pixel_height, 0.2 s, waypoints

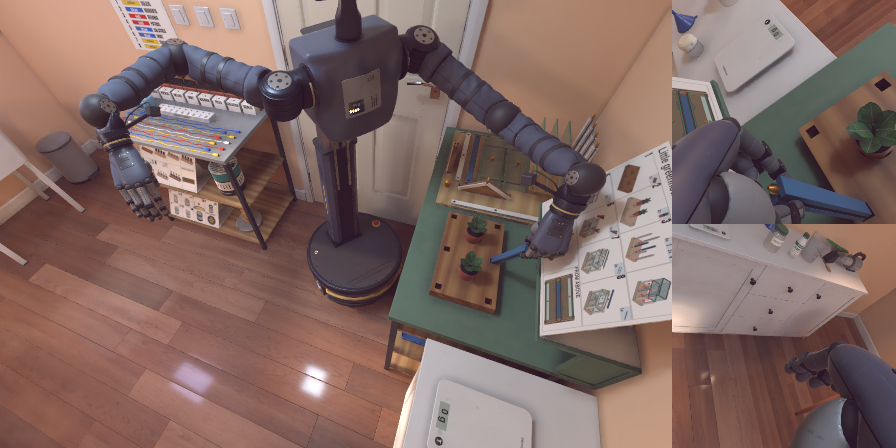R -493 555 545, 0 100 0, 46 0 -89, 96, tips 15 -12 123, 21 106 124, 4 106 125, -13 107 122, -28 104 102. L 441 735 458, -1 97 24, 40 -22 89, 4, tips 16 -35 124, 16 -62 125, 7 -45 63, -10 -43 56, -22 -42 51. Base. Camera 913, -6 79 61, 100 8 0

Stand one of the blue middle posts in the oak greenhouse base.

R158196358t500500500i500500500r500500500 L522245179490500496496t502484494i503517494r500501500l500500500 B500500500
